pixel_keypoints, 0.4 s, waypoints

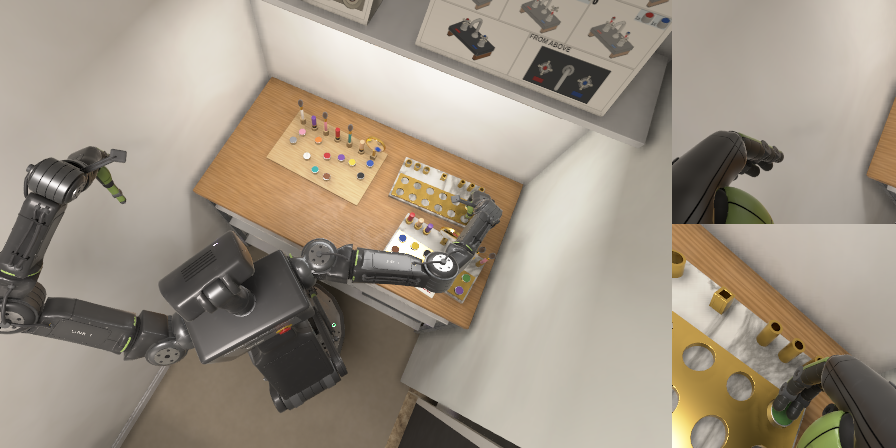R 489 -51 1338, -4 40 92, 41 -83 38, 39, tips 15 19 124, 23 73 125, 6 73 124, -10 40 66, -22 40 59. L -521 -107 850, 1 32 95, 47 83 -28, 96, tips 15 12 123, 21 -106 124, 4 -106 125, -13 -107 122, -28 -104 102. Base. Camera 1304, 0 -32 -95

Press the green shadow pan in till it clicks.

R644456503627491500633468504t500500500i500502501m501503502r500500500l501500500 L245391500287461500272402500 B500500500
